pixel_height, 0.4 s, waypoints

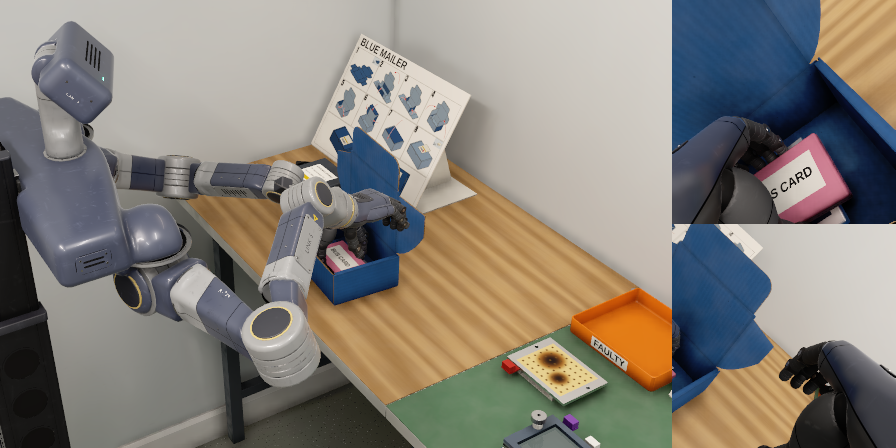R 65 1004 1553, 24 94 25, 65 -34 67, 68, tips 15 5 124, 21 88 125, 4 88 125, -13 89 122, -27 90 109. L 8 1191 1758, 2 100 2, -89 3 -46, 67, tips 15 -6 124, 21 -88 126, 4 -88 125, -12 -88 122, -28 -85 109. Base. Camera 1221, 0 53 85, 100 0 0

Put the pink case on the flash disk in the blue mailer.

R373235216500500500501t500500500i500500500m500500500r500500500l500500500 L341258028500500500506t500504500i500497500m500497500r500497500l501499500 B500500500
